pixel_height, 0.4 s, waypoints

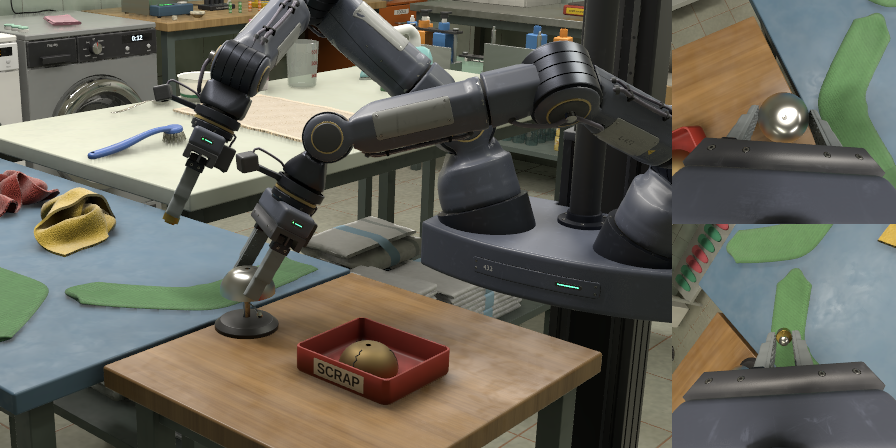R -226 450 1490, -41 87 -28, -14 24 96, 23. L -112 513 1366, -48 86 -16, -30 0 95, 71. Camera 581, 0 30 95, 100 -2 0

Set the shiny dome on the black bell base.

R174207131500500500490 L245291050501498501490
